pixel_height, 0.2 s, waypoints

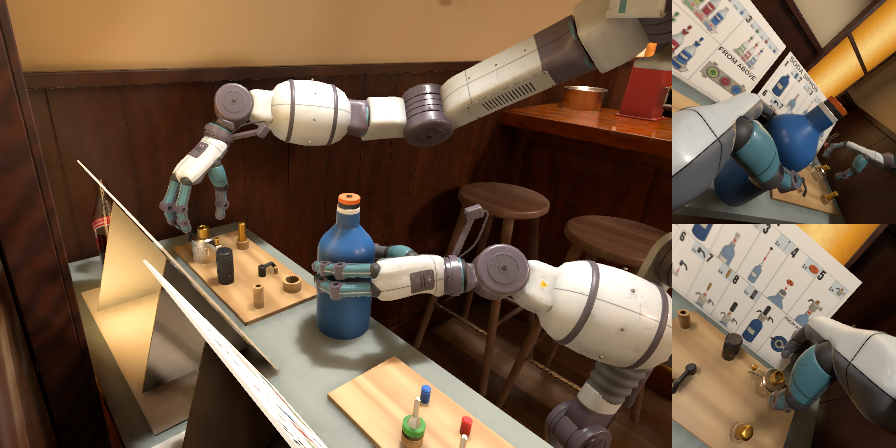R -276 387 888, 1 100 0, -66 0 -75, 68, tips 21 14 153, 30 102 155, 6 102 155. L 28 370 679, -75 17 64, 65 0 76, 88, tips 22 -6 153, 31 -113 155, 7 -114 154. Base. Camera 498, 1 40 91, 100 -3 0

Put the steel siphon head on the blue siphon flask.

R202224092500501501501t500499500i500500500m500500500 L343263124500500500485t498463496i498525500m501514499 B500500500
